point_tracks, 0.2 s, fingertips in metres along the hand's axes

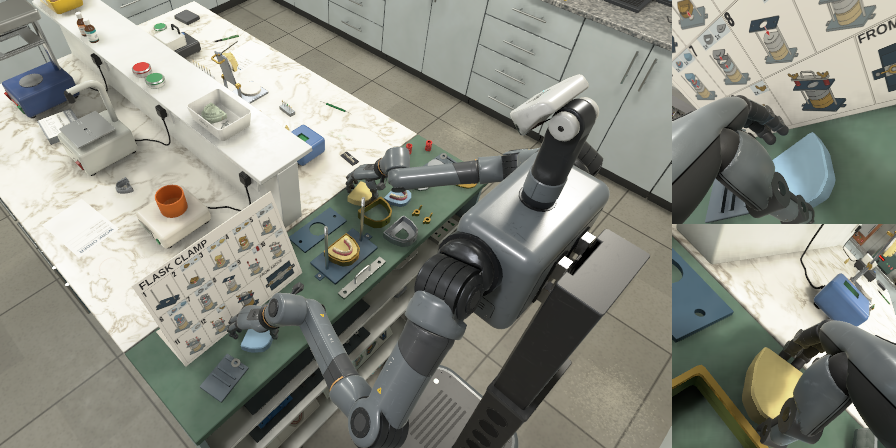R 89 -105 1705, 0 63 78, -84 -43 34, 75, tips 17 1 123, 28 92 124, 6 92 125, -17 93 121. L -211 284 1354, 0 63 78, 96 23 -18, 81, tips 16 3 124, 28 -95 125, 6 -95 125, -17 -95 121. Base. Camera 2180, 0 -63 -78
0: (363.0, 166.4, 1.612)
1: (373.4, 197.7, 1.689)
2: (349.4, 186.3, 1.722)
3 thumb: (0.017, 0.001, 0.123)
4 index: (0.028, 0.092, 0.124)
5 middle: (0.006, 0.092, 0.125)
6 ring: (-0.017, 0.093, 0.121)
10: (250.6, 306.4, 1.261)
11: (273.8, 334.1, 1.345)
12: (238.8, 323.8, 1.363)
13 thumb: (0.016, 0.003, 0.124)
14 index: (0.028, -0.095, 0.125)
15 middle: (0.006, -0.095, 0.125)
16 ring: (-0.017, -0.095, 0.121)
base: (0.000, 0.000, 0.000)

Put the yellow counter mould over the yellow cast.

0: (363.1, 166.4, 1.612)
1: (371.7, 196.8, 1.691)
2: (351.1, 187.1, 1.719)
3 thumb: (0.017, 0.007, 0.123)
4 index: (0.027, 0.087, 0.124)
5 middle: (0.006, 0.086, 0.125)
6 ring: (-0.016, 0.087, 0.121)
13 thumb: (0.017, 0.002, 0.124)
15 middle: (0.006, -0.096, 0.125)
